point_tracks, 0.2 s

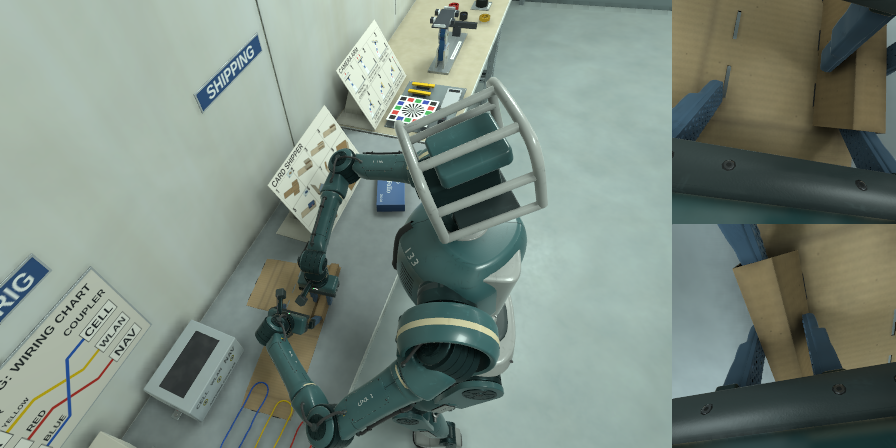R -41 231 1292, 10 62 78, -95 -16 25, 36. L -108 271 1288, 31 -4 95, 94 18 -29, 110. Base. Camera 1168, -12 -62 -77
0: (316.5, 278.1, 1.198)
1: (330.3, 300.1, 1.285)
2: (313.1, 296.3, 1.299)
10: (283.4, 321.6, 1.174)
11: (319.6, 316.6, 1.269)
12: (280.8, 306.2, 1.307)
base: (0.000, 0.000, 0.000)

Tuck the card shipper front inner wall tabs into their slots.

0: (316.5, 277.5, 1.198)
1: (329.6, 299.3, 1.285)
2: (315.3, 296.3, 1.297)
10: (285.1, 323.3, 1.181)
11: (320.8, 319.3, 1.277)
12: (282.2, 308.8, 1.315)
